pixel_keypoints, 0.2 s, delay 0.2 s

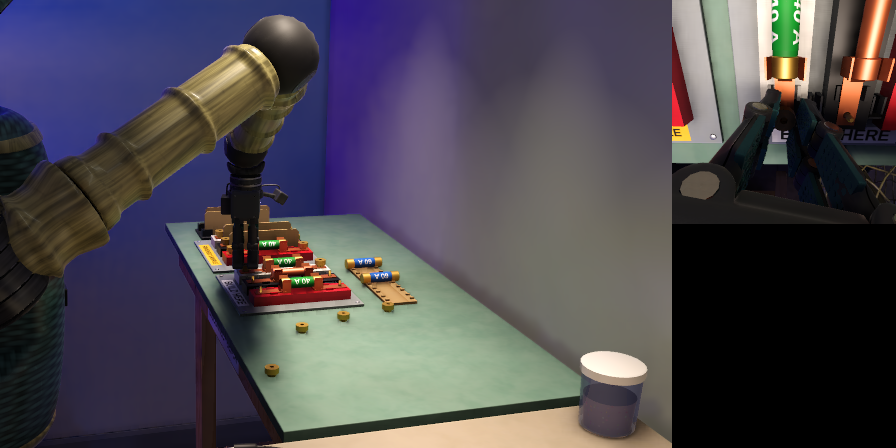R -184 69 1902, -3 97 26, 5 26 -97, 18. Base. Camera 621, 3 -97 -26

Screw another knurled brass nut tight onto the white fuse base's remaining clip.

R410463500410543503409553497 B500500500
